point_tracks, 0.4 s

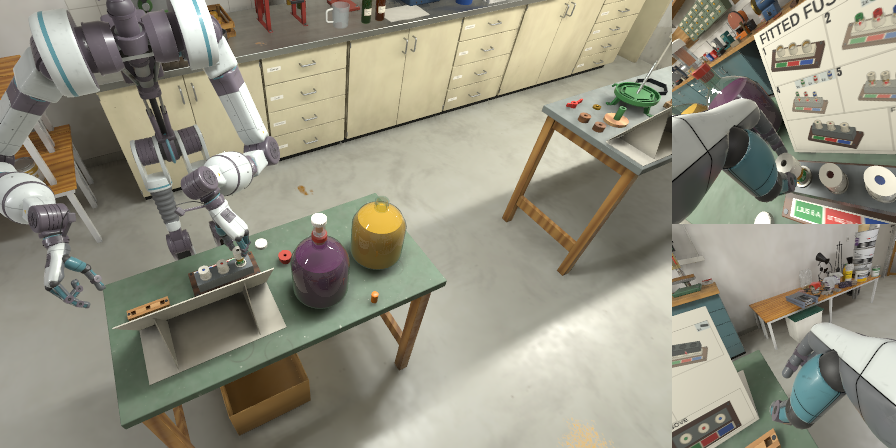R -710 204 1190, 62 66 42, -30 70 -65, 24, tips 21 27 153, 22 89 155, 8 54 93. L -323 84 1351, 1 68 73, -85 -37 36, 15, tips 22 -33 153, 23 -81 155, 9 -55 79. Base. Camera 1185, 1 -68 -74
0: (52.5, 267.8, 1.139)
1: (95.3, 287.2, 1.204)
2: (84.9, 299.5, 1.176)
3: (0.021, 0.027, 0.153)
4: (0.022, 0.089, 0.155)
5: (0.008, 0.054, 0.093)
10: (229.7, 223.7, 1.263)
11: (233.0, 246.5, 1.357)
12: (241.0, 250.6, 1.344)
13: (0.022, -0.033, 0.153)
14: (0.023, -0.081, 0.155)
15: (0.009, -0.055, 0.079)
base: (0.000, 0.000, 0.000)

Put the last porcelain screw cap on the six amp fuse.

0: (52.5, 267.8, 1.139)
1: (95.4, 287.1, 1.204)
2: (84.8, 299.5, 1.175)
10: (231.0, 228.6, 1.281)
11: (235.9, 251.8, 1.372)
12: (240.6, 254.2, 1.364)
13: (0.023, -0.049, 0.149)
14: (0.025, -0.066, 0.151)
